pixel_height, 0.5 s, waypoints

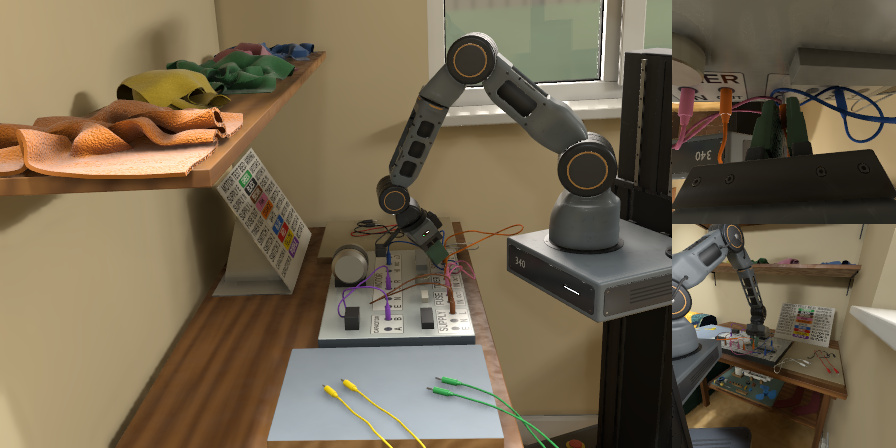R 197 601 1593, 53 84 14, -27 1 96, 10. Base. Camera 676, -2 31 95, 100 6 0

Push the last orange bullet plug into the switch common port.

R437257066500500500490 B500500500
